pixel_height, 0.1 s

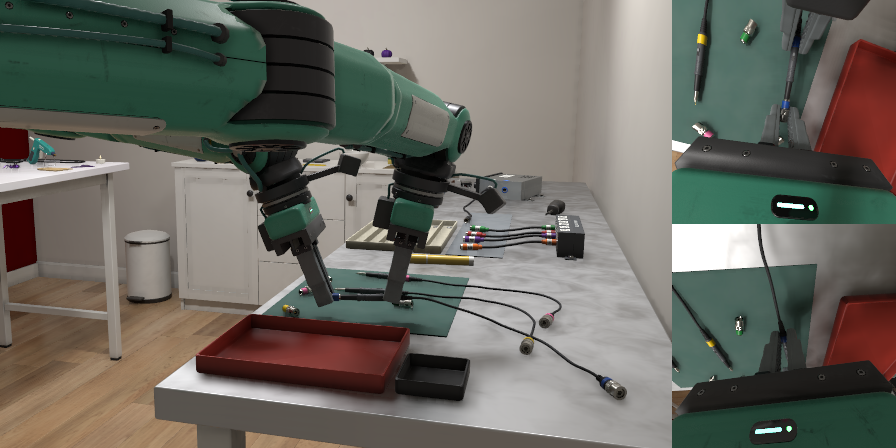R 74 243 874, -21 98 3, -14 0 -99, 9. L -14 250 886, 37 93 -5, -14 0 -99, 11. Camera 284, 0 18 98, 100 0 0

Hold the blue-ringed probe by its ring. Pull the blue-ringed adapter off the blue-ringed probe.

R393290041500500500491 L320293034500500500489
